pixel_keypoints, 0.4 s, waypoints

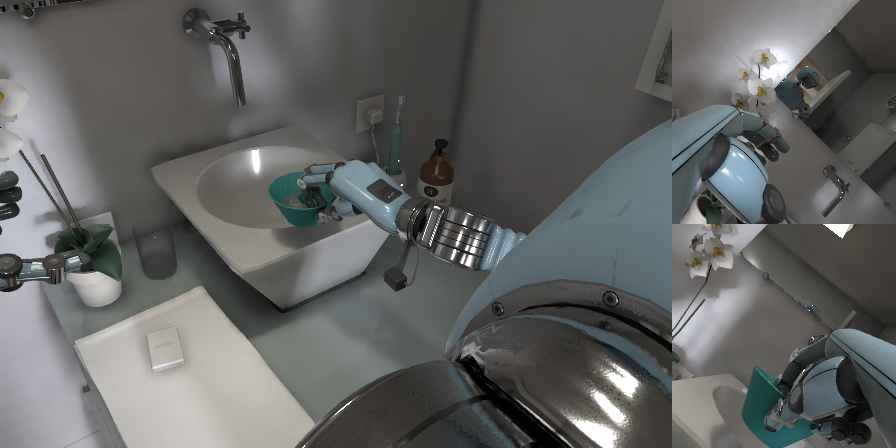R -24 -22 877, -40 42 81, -62 -78 10, 0, tips 20 81 126, 24 97 124, 6 94 121, -9 63 72, -20 61 63. L -273 0 528, 68 -37 63, 72 52 -47, 108, tips 16 -23 126, 25 -155 127, 7 -155 127, -11 -156 122, -28 -156 103. Camera 753, 2 -81 -59

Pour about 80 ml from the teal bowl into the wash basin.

R538482412503547422494531422t502518492i499490496m500491495r500501500l501500500 L097584499237557500170448500
